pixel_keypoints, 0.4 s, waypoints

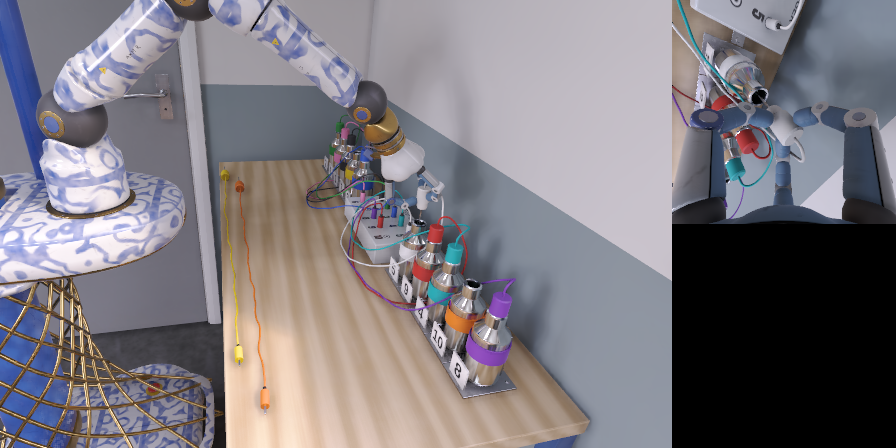R 184 -56 893, 52 62 58, 82 -55 -15, 26, tips 0 -21 132, 19 9 131, -19 9 132. Base. Camera 559, 6 -88 -47

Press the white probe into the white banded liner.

R559415513578480510591468513t500505497i491497496m510495494 B500500500
